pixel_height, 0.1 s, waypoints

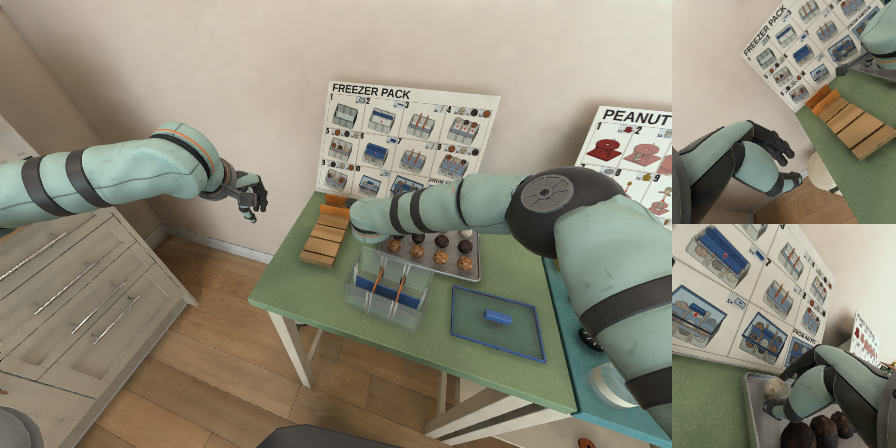R 159 476 475, 17 90 40, 80 -36 47, 16, tips 13 20 105, 13 61 105, 5 37 62. L -165 347 367, 1 100 0, -18 0 -98, 18, tips 12 -24 105, 20 -55 105, 5 -54 105. Base. Camera 500, -2 72 69, 100 2 0

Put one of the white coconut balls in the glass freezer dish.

R401215028499499500485t500503499i501493499m500500495 L255211154500501500501t500500500i500499501m500500500 B500500500
